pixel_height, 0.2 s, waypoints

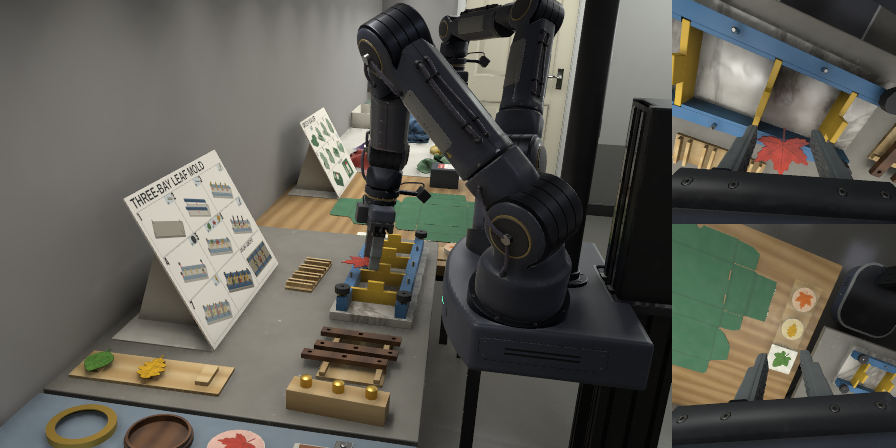R 312 257 1762, 0 100 0, 25 0 -97, 36. L 89 480 1251, -10 100 -1, 9 -1 -100, 60. Base. Camera 570, 1 31 95, 100 -3 0

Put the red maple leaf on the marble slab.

R447114313 L388250089501522500499 B500500500
